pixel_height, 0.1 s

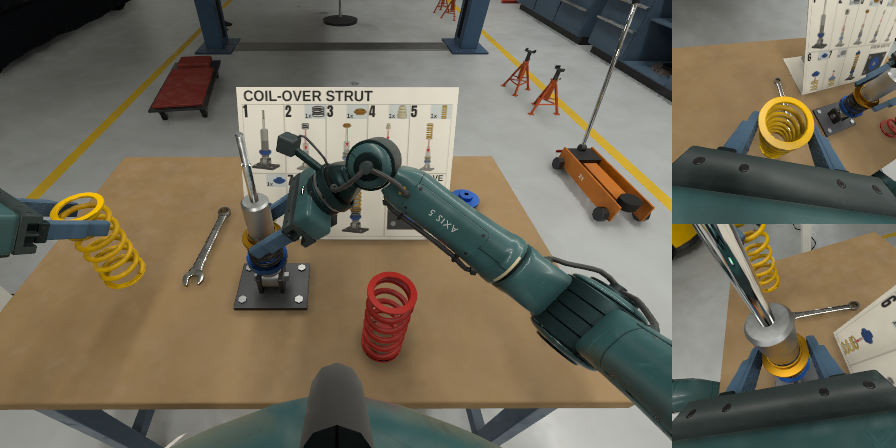R -113 372 352, -78 63 1, 2 1 100, 61. L -355 320 330, 39 65 65, 86 0 -51, 64. Base. Head 0 45. Camera 520, 0 71 71, 100 0 0

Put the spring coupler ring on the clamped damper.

R264232148500504501491 L081217202500500500490 B500500500
